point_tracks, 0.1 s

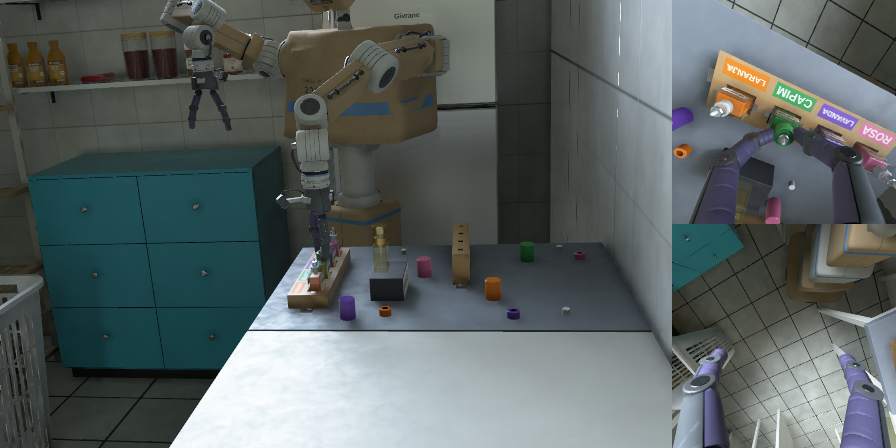R -350 -275 2083, 8 96 27, 78 11 -62, 126, tips 0 -74 146, 0 74 147. L -32 61 1632, 7 96 27, -30 -24 92, 18, tips 0 17 145, 0 -17 146. Base. Camera 581, -7 -96 -27
0: (203.4, 80.0, 2.051)
1: (191.3, 123.0, 2.128)
2: (226.9, 124.6, 2.038)
3: (0.000, -0.074, 0.146)
4: (0.000, 0.074, 0.147)
10: (316.0, 197.7, 1.599)
11: (317.7, 248.9, 1.649)
12: (322.6, 253.7, 1.614)
13: (0.000, 0.017, 0.145)
14: (0.000, -0.017, 0.146)
base: (0.000, 0.000, 0.000)

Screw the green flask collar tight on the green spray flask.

0: (203.3, 80.0, 2.051)
1: (191.3, 123.0, 2.128)
2: (226.9, 124.6, 2.038)
10: (316.0, 197.5, 1.599)
11: (318.6, 249.6, 1.642)
12: (321.7, 252.5, 1.621)
13: (0.000, 0.008, 0.142)
14: (0.000, -0.002, 0.141)
